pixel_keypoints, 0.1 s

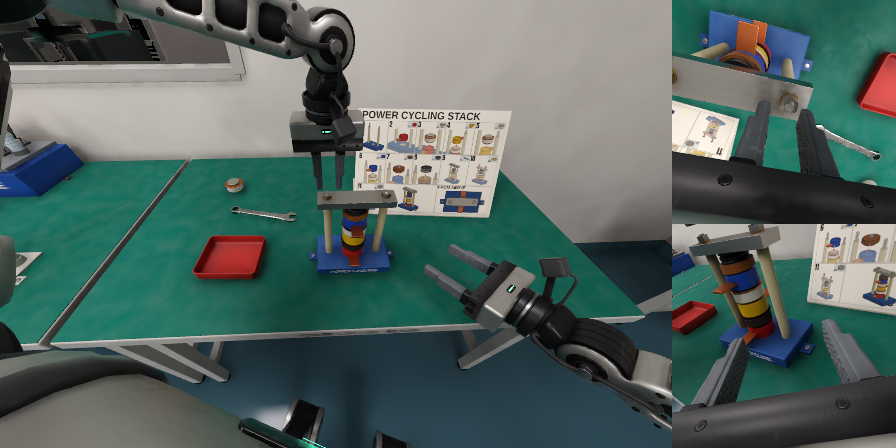R 205 71 427, -60 -44 67, 80 -43 42, 68. L -13 -81 428, 0 69 72, -100 4 -3, 25. Base. Head 17 46. Camera 490, 0 -70 -72

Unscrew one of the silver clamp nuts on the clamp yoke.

R677617500 L488358536479449529502448529 B500500500 E499499
